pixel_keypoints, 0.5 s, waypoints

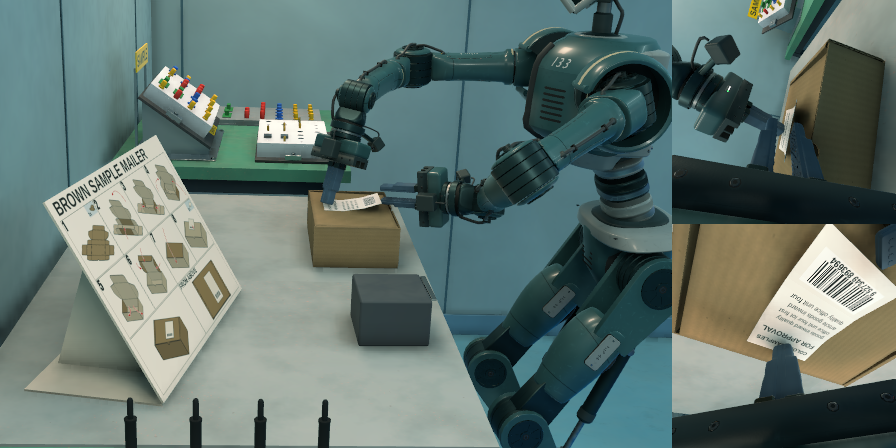R -16 -52 1854, -27 96 3, 75 23 -62, 0. L 103 -60 1855, -90 -7 43, 7 95 31, 17. Base. Camera 1398, 4 -95 -30

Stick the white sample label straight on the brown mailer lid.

R508374500488459500496462500 L632456457573474461572429456 B500500500
